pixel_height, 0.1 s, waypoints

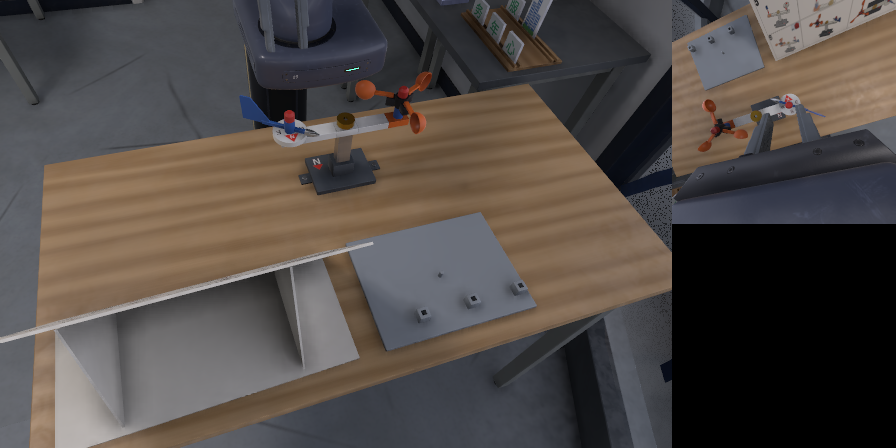R -45 370 568, 10 93 -35, -97 1 -25, 35. Base. Camera 665, 6 82 57, 100 -7 0

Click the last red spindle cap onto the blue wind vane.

R285038297500500500500 B500500500
